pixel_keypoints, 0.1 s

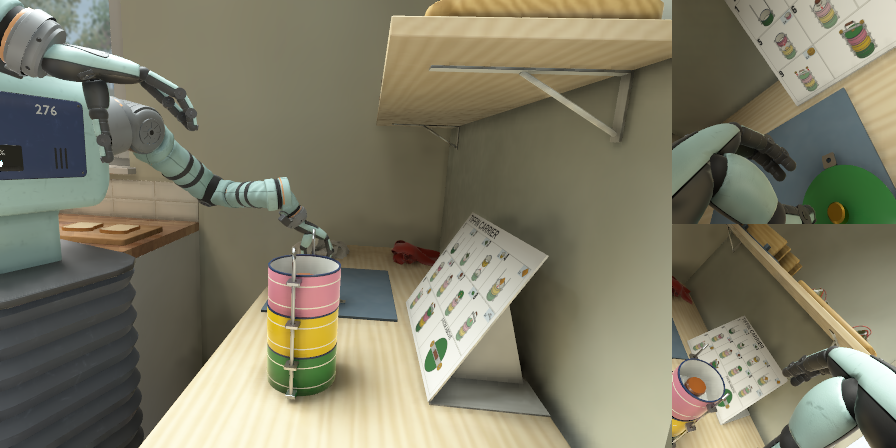R -220 -102 440, 34 87 35, 83 -45 32, 81, tips 13 -10 103, 20 89 104, 5 90 105. L -52 98 962, -3 98 18, -94 4 -35, 34, tips 13 -16 104, 20 -63 105, 5 -63 105. Base. Camera 1259, 4 -98 -19

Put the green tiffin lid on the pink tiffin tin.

R256210500t500500500i500500500m500500500 L480492505469561505488558506t500499500i500499500m500500500 B500500500
